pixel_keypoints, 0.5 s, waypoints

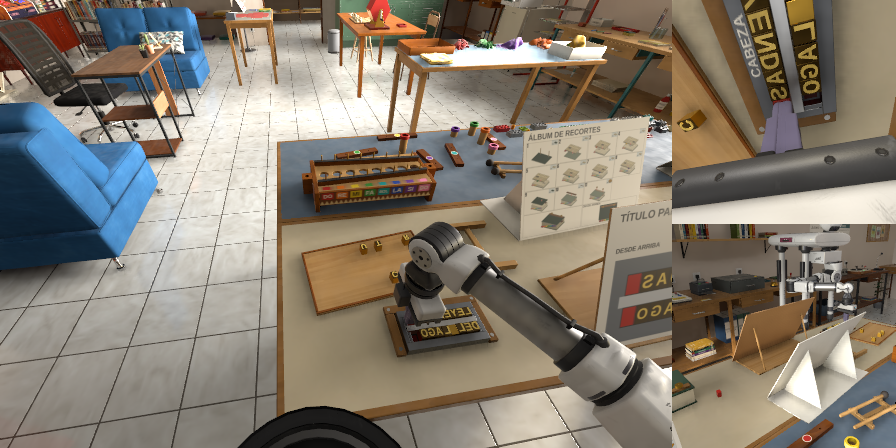R 158 198 602, 1 72 69, 15 68 -71, 0. Base. Head -8 43. Camera 598, 0 -73 -68

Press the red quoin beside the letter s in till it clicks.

R582595519569634519574651512 B500500500
